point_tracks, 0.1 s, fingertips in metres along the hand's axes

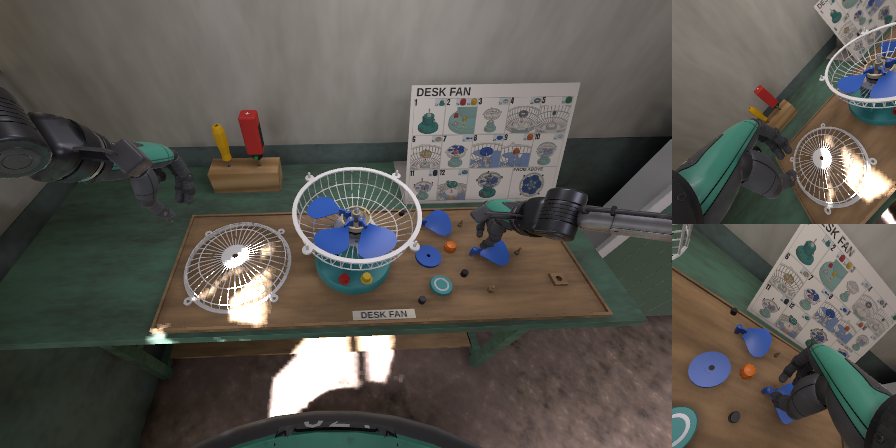R 323 31 648, 1 64 77, 6 -76 64, 7, tips 15 31 124, 16 62 125, 6 43 74, -10 40 66, -21 39 60. L -253 -31 465, 0 64 77, -22 75 -63, 23, tips 15 -28 124, 24 -66 125, 7 -65 126, -10 -40 66, -21 -39 60. Base. Head 0 49. Camera 1426, 0 -64 -77
0: (505.0, 198.7, 0.557)
1: (483.1, 242.0, 0.640)
2: (480.0, 232.4, 0.657)
3 thumb: (0.015, 0.031, 0.124)
4 index: (0.016, 0.062, 0.125)
5 middle: (0.006, 0.043, 0.074)
6 ring: (-0.010, 0.040, 0.066)
7 little: (-0.021, 0.039, 0.060)
10: (135.3, 138.2, 0.373)
11: (166.9, 213.6, 0.451)
12: (182.1, 194.4, 0.478)
13 thumb: (0.015, -0.028, 0.124)
14 index: (0.024, -0.066, 0.125)
15 middle: (0.007, -0.065, 0.126)
16 ring: (-0.010, -0.040, 0.066)
17 little: (-0.021, -0.039, 0.060)
base: (0.000, 0.000, 0.000)
head: (0.000, 0.850)

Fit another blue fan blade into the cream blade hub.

0: (507.8, 202.6, 0.568)
1: (485.5, 244.4, 0.652)
2: (481.8, 234.9, 0.669)
3 thumb: (0.015, 0.032, 0.124)
7 little: (-0.022, 0.040, 0.059)
10: (135.1, 138.4, 0.373)
11: (166.7, 213.6, 0.452)
12: (181.9, 194.6, 0.478)
15 middle: (0.007, -0.065, 0.125)
16 ring: (-0.010, -0.041, 0.066)
17 little: (-0.021, -0.039, 0.059)
head: (0.001, 0.849)
